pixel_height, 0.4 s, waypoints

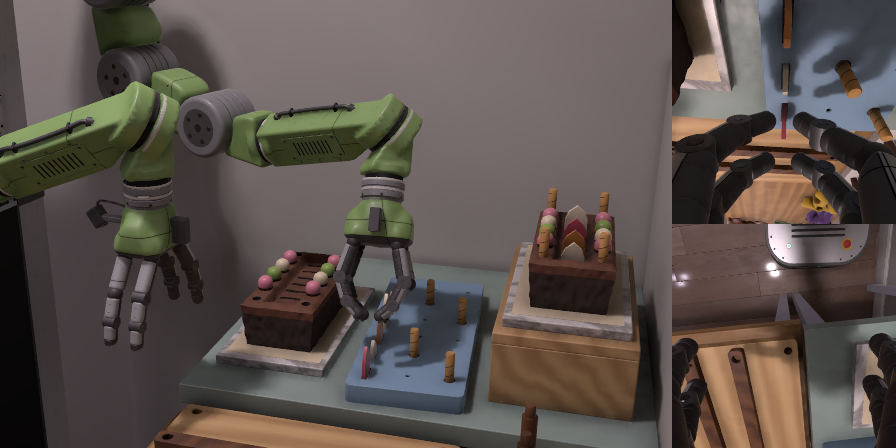R -231 470 1031, 0 100 0, 36 0 93, 126, tips 18 -74 147, 18 74 147, -18 74 147, -18 -74 147. L 48 488 1076, -10 90 -43, 98 0 -22, 12, tips 18 14 147, 18 -14 147, -18 -15 147, -18 14 147. Base. Camera 587, 0 32 95, 100 0 0

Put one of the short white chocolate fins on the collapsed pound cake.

R156313117 L370339056500500500501t500500500i500500500m500500499r500500499 B500500500
